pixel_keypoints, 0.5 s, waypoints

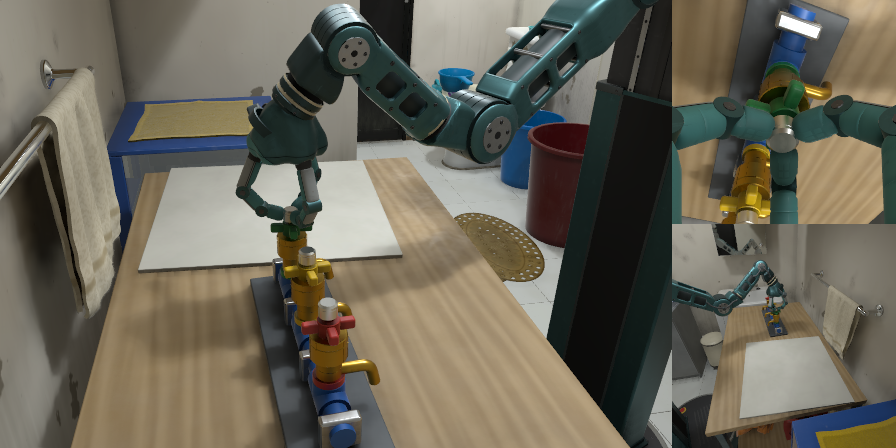R -59 -6 804, 1 88 47, 100 -2 2, 14, tips 0 -16 136, 13 8 135, -13 8 135. Base. Camera 504, 0 -89 -46

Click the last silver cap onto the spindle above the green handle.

R451378507444504507467504507t500524479i471482466m530482465 B500500500
